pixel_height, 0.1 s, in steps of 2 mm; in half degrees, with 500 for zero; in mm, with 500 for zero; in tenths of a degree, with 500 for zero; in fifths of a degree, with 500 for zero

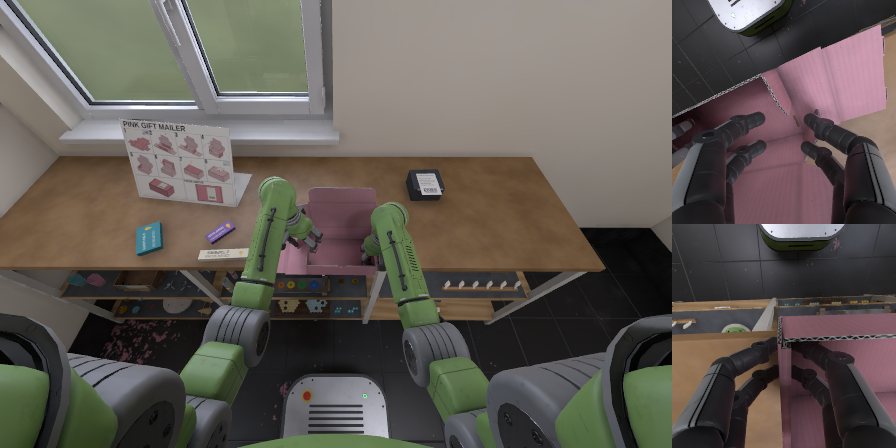R 127 769 402, -3 100 7, -100 -3 1, 4, tips 19 -10 146, 18 10 146, -18 10 146, -18 -10 146. L -95 700 428, 18 98 8, -89 12 44, 42, tips 18 29 147, 18 -29 147, -18 -29 147, -18 29 147. Base. Head 0 54. Camera 1604, 0 81 58, 100 0 0

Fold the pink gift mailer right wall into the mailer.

R373259418500499500496t500522487i500465478m500465478r500535478 L305241452500500500499t500500499i500500500m500499500r500501500
